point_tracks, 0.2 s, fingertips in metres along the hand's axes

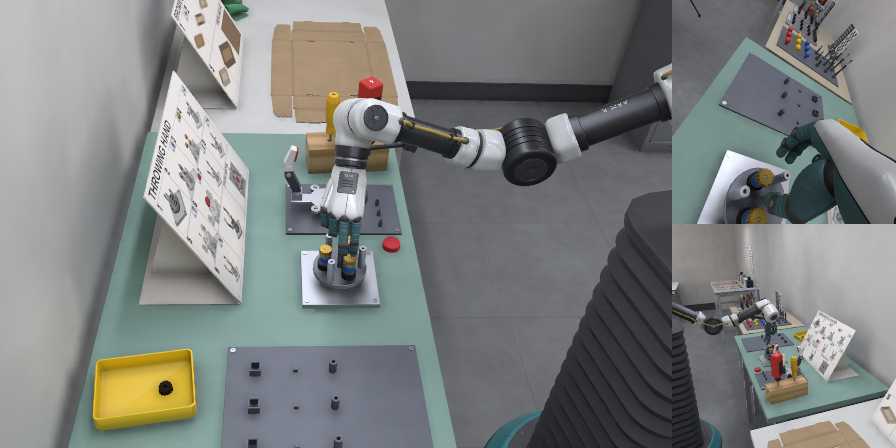R 28 28 1309, -3 75 66, -17 65 -74, 43, tips 15 18 124, 24 76 125, 7 76 126, -10 40 66, -21 39 59. Base. Camera 1013, 6 -75 -66
0: (353.1, 187.5, 1.229)
1: (352.8, 226.8, 1.332)
2: (347.6, 249.5, 1.285)
3 thumb: (0.015, 0.018, 0.124)
4 index: (0.024, 0.076, 0.125)
5 middle: (0.007, 0.076, 0.126)
6 ring: (-0.010, 0.040, 0.066)
7 little: (-0.021, 0.039, 0.059)
base: (0.000, 0.000, 0.000)

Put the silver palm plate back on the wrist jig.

0: (349.4, 167.1, 1.239)
1: (352.5, 200.4, 1.358)
2: (337.8, 235.9, 1.282)
3 thumb: (0.015, -0.004, 0.124)
4 index: (0.024, 0.097, 0.125)
5 middle: (0.007, 0.097, 0.126)
6 ring: (-0.010, 0.041, 0.066)
base: (0.000, 0.000, -0.001)
